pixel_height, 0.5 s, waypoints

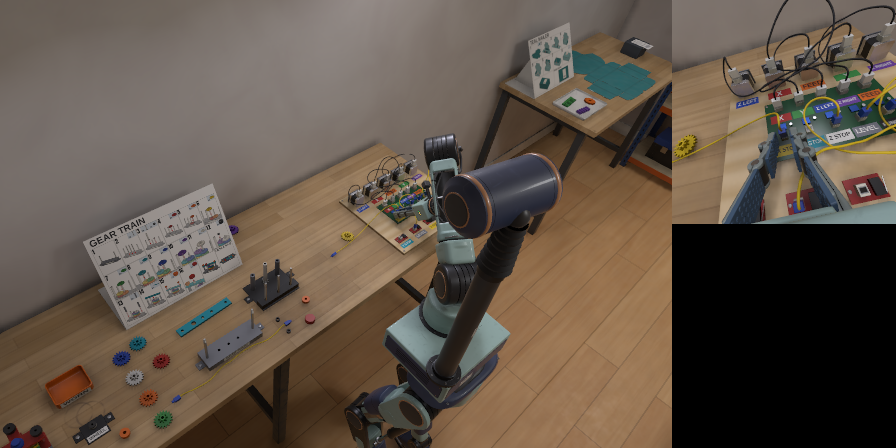R 374 1337 1417, -47 72 52, 74 0 67, 21. Base. Camera 1384, 7 71 70, 100 -9 0

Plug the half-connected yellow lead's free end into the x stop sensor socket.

R420204143500500500511 B500500500
